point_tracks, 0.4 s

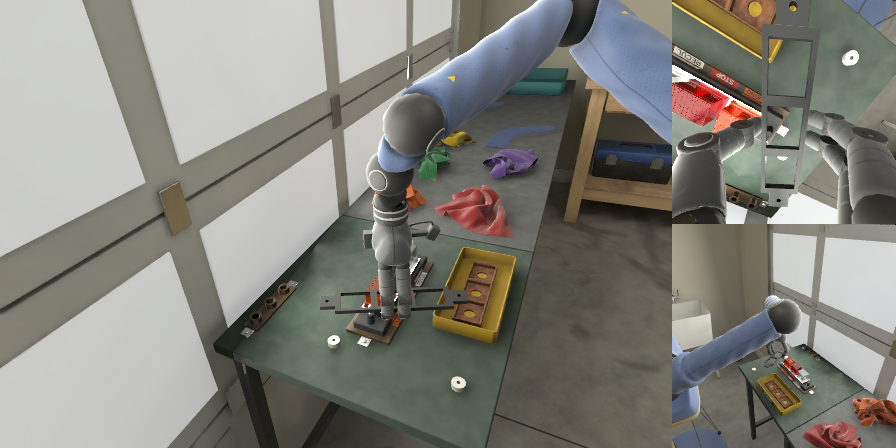R 111 142 816, 9 86 50, -2 51 -86, 53, tips 0 -38 176, 15 37 178, -15 37 178. Base. Camera 1465, -9 -86 -51
0: (390.7, 244.8, 0.756)
1: (390.1, 284.4, 0.848)
2: (393.9, 309.0, 0.785)
3: (0.000, -0.038, 0.176)
4: (0.015, 0.037, 0.178)
5: (-0.015, 0.037, 0.178)
base: (0.000, 0.000, 0.000)

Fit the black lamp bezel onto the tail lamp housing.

0: (390.2, 212.1, 0.811)
1: (382.9, 256.2, 0.894)
2: (401.4, 268.7, 0.851)
3: (0.000, -0.023, 0.173)
4: (0.015, 0.026, 0.175)
5: (-0.015, 0.025, 0.175)
